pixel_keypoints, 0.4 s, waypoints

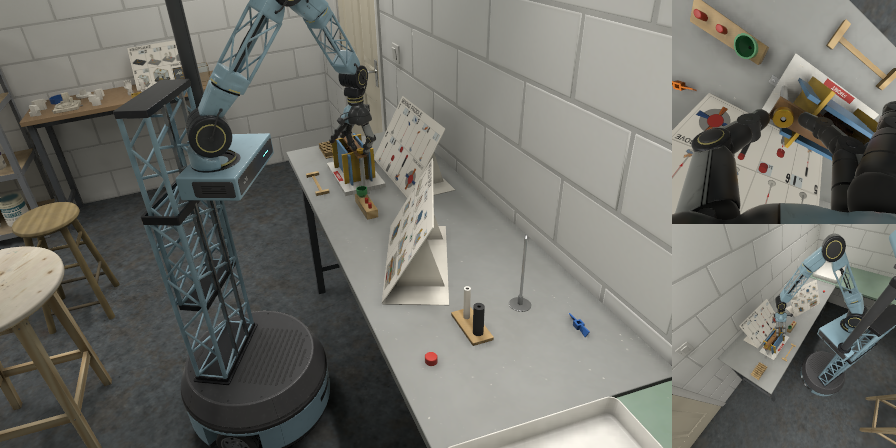R 93 -298 2094, 11 85 51, -70 -30 65, 38, tips 0 -32 176, 30 124 157, 0 30 178, -30 125 157. Base. Camera 1034, -11 -85 -52

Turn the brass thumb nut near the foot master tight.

R520341501528384508517386494t500505500i500501500m500491500r500500500 B500500500
